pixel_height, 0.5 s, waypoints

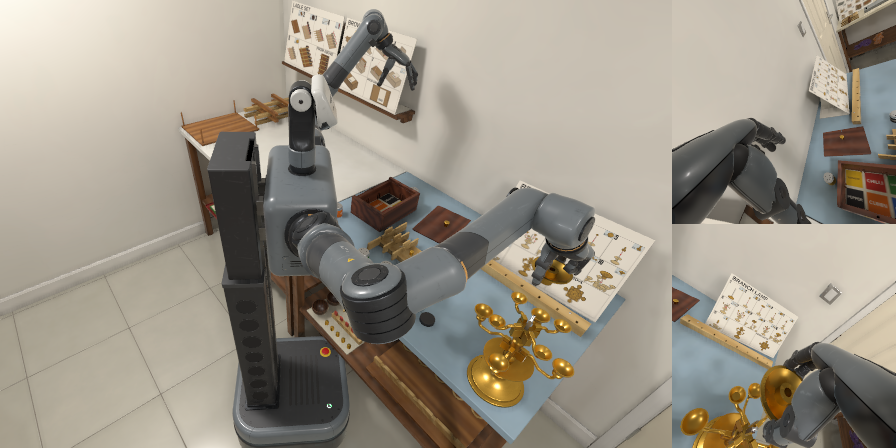R 481 568 556, 0 100 1, 88 0 48, 59, tips 17 9 123, 27 88 124, 6 81 124, -13 42 57. L 242 470 1384, 1 100 0, -99 1 11, 96, tips 17 13 122, 29 -106 123, 6 -107 125, -18 -107 121. Base. Camera 966, 3 63 77, 100 -5 0

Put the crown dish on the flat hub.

R566320327500479500485t502523497i499485500m500492499r500499500 L396083496500500500500t500500500 B500500500
